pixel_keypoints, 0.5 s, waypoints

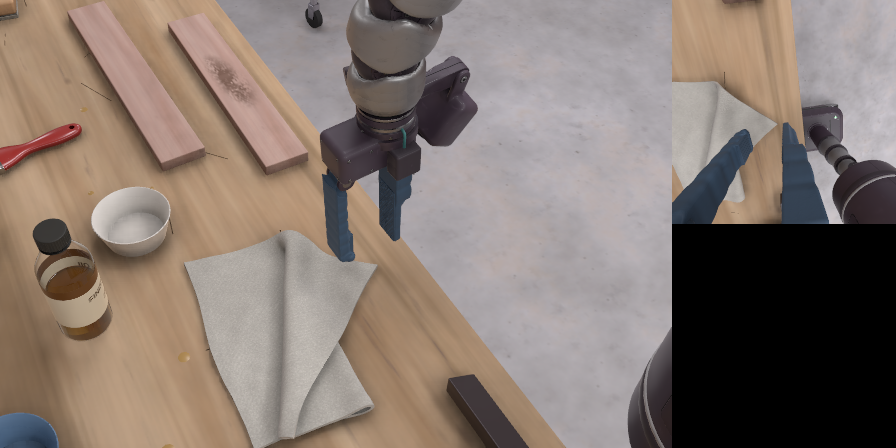R 63 4 953, 5 64 77, 86 -41 29, 54. Camera 783, 1 -67 -74

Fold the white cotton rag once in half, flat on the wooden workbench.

R546461546523569543570533542
